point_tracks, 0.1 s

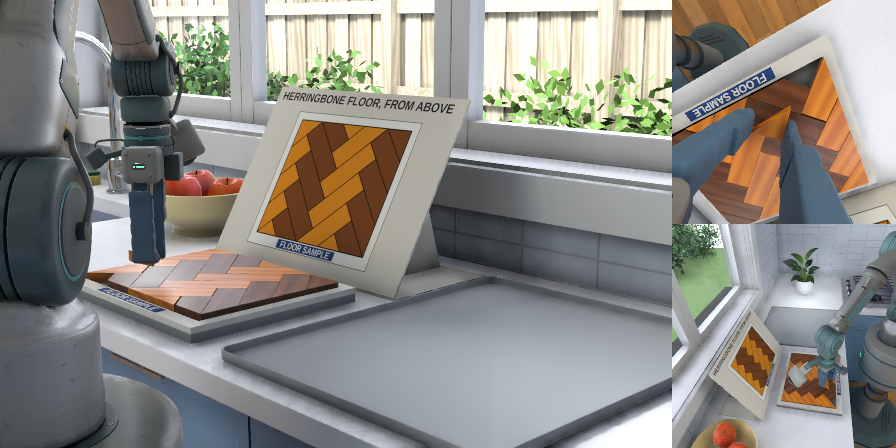R -253 37 1395, 1 98 19, 2 -19 98, 38. Base. Camera 379, -1 -98 -20
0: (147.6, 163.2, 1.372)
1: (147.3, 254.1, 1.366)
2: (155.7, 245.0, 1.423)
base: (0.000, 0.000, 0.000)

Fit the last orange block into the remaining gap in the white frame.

0: (114.2, 164.6, 1.387)
1: (112.9, 254.2, 1.384)
2: (124.0, 245.9, 1.436)
